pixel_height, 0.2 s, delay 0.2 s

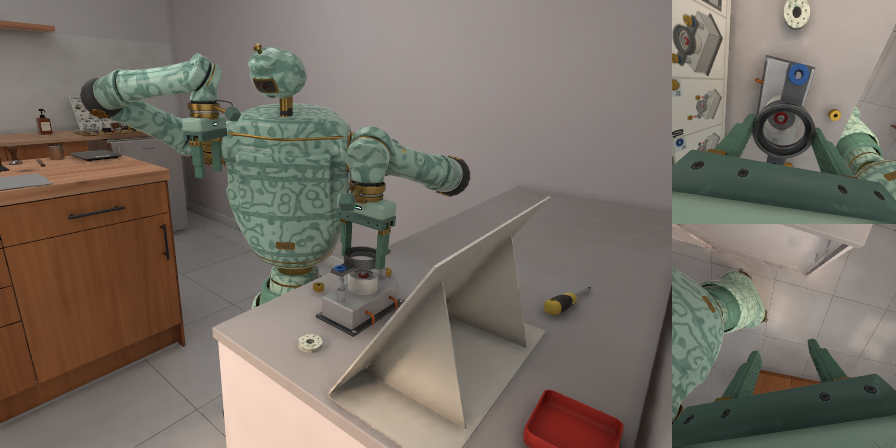R -296 198 957, 0 100 1, -25 1 -97, 65. L 62 325 758, -1 100 1, -75 -1 66, 76. Base. Camera 447, 1 32 95, 100 -2 0

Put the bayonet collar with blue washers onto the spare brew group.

R208169249 L363256121500500500493 B500500500
